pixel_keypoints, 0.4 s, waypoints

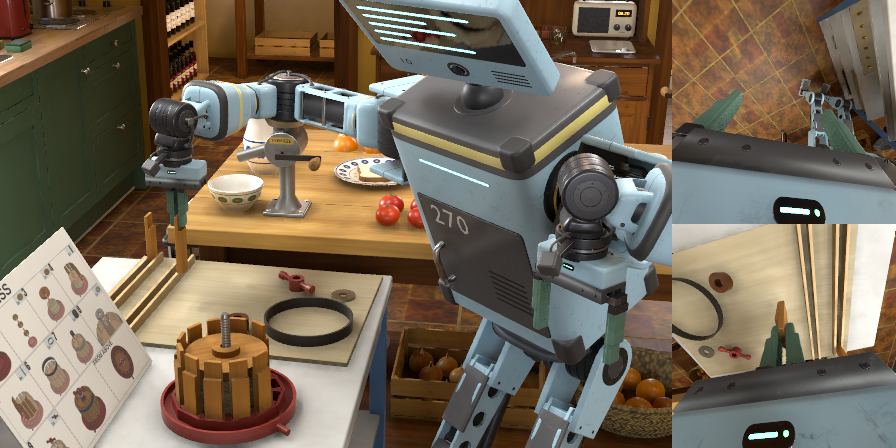R -313 -9 2045, -1 93 36, -98 -8 18, 7. L 315 147 1357, 1 93 37, -59 -29 75, 110. Base. Camera 944, 0 -93 -37

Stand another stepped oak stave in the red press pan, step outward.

R374413437383505438372504438 L743540500 B500500500
